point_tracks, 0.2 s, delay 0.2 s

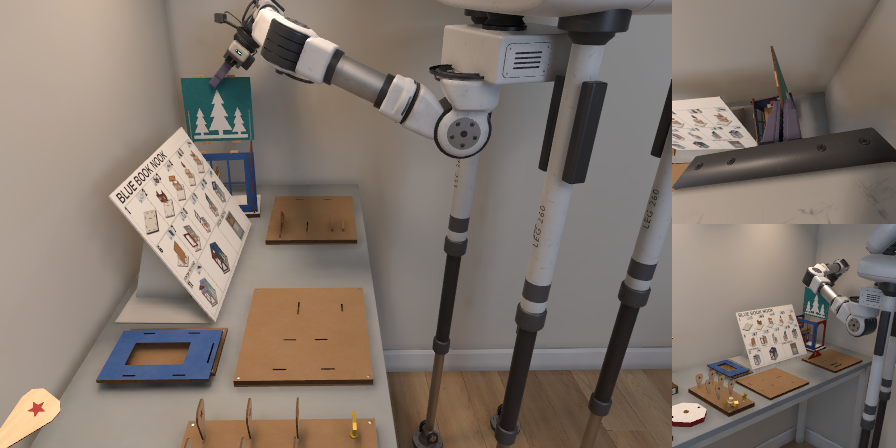R -317 -373 1324, -66 70 26, -12 -44 89, 2. Base. Camera 588, 0 -89 -45
0: (242.2, 44.2, 1.293)
1: (213.5, 81.4, 1.314)
2: (214.4, 79.8, 1.334)
base: (0.000, 0.000, 0.000)

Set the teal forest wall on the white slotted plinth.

0: (242.5, 47.5, 1.296)
1: (214.0, 84.5, 1.319)
2: (214.8, 83.0, 1.337)
